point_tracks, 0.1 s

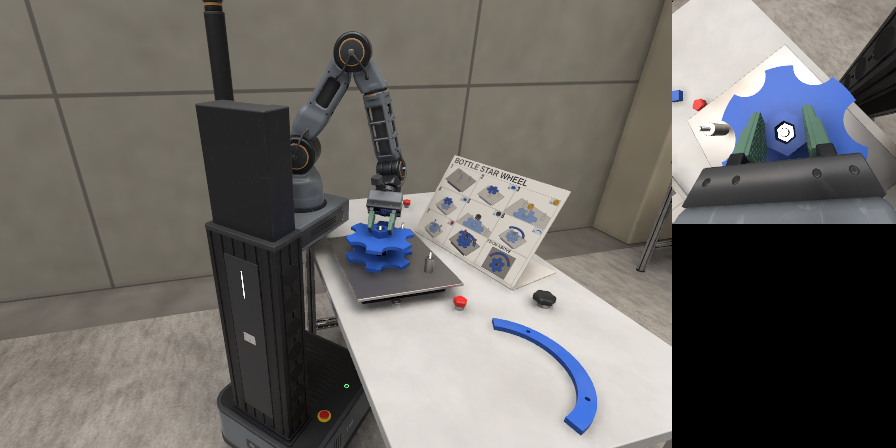R 123 11 1042, -22 90 -37, -96 -13 25, 44. Base. Camera 607, 0 -91 -42
0: (386.5, 189.1, 1.087)
1: (390.8, 228.3, 1.034)
2: (368.1, 225.3, 1.050)
base: (0.000, 0.000, 0.000)

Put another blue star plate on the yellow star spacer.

0: (386.4, 189.6, 1.086)
1: (393.3, 229.3, 1.033)
2: (365.5, 225.7, 1.053)
